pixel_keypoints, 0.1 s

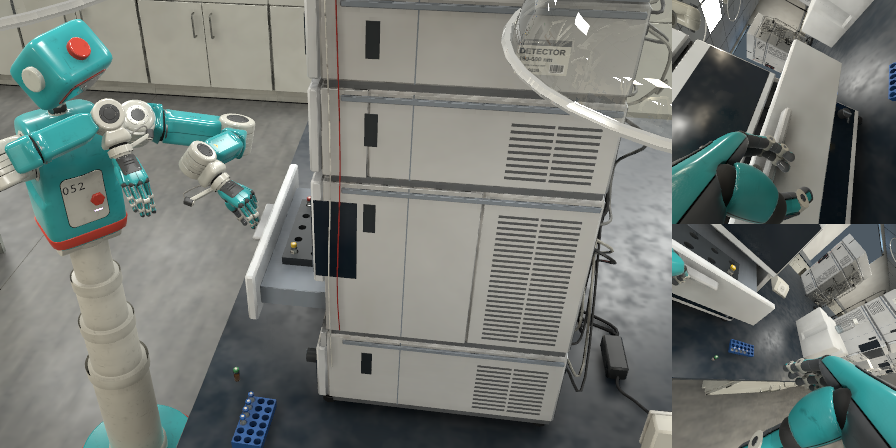R -358 -43 1383, 1 81 58, 59 47 -66, 63, tips 10 -8 81, 14 69 82, 3 70 83, -8 70 80, -19 69 68. L -175 -3 1509, 39 79 48, -68 -10 73, 22, tips 10 -14 82, 15 -47 82, 4 -45 82, -6 -27 43, -14 -25 39. Camera 1147, -1 -82 -58

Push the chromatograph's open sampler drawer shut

R296380500 L399429499423499499437500496t500501500m500495501r500500500l500500500
